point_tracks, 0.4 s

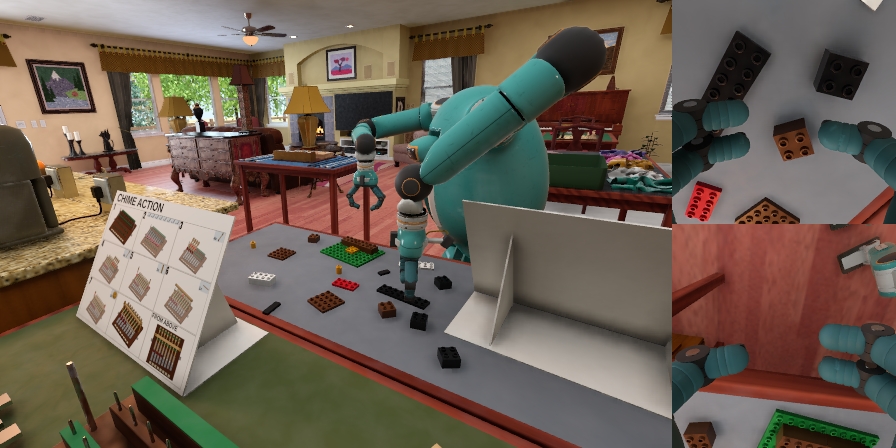R 108 -53 1234, 3 94 33, 92 10 -37, 42, tips 0 -30 130, 12 29 131, -12 29 130. L 156 142 725, 3 94 34, -19 34 -92, 41, tips 0 30 129, 12 -29 130, -12 -29 130. Base. Camera 436, -4 -94 -33
0: (364.5, 176.0, 1.194)
1: (356.4, 207.7, 1.245)
2: (372.6, 209.2, 1.222)
3: (0.000, -0.030, 0.130)
4: (0.012, 0.029, 0.131)
5: (-0.012, 0.029, 0.130)
10: (410.3, 237.4, 0.683)
11: (407.9, 296.8, 0.696)
12: (407.6, 281.8, 0.753)
13: (0.000, 0.030, 0.129)
14: (0.012, -0.029, 0.130)
15: (-0.012, -0.029, 0.130)
base: (0.000, 0.000, 0.000)

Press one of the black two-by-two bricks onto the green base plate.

0: (364.4, 176.0, 1.194)
1: (356.4, 207.7, 1.245)
2: (372.6, 209.2, 1.222)
4: (0.012, 0.028, 0.131)
5: (-0.012, 0.028, 0.131)
10: (440.9, 261.6, 0.579)
11: (441.0, 331.0, 0.592)
12: (432.3, 310.5, 0.649)
14: (0.012, -0.029, 0.131)
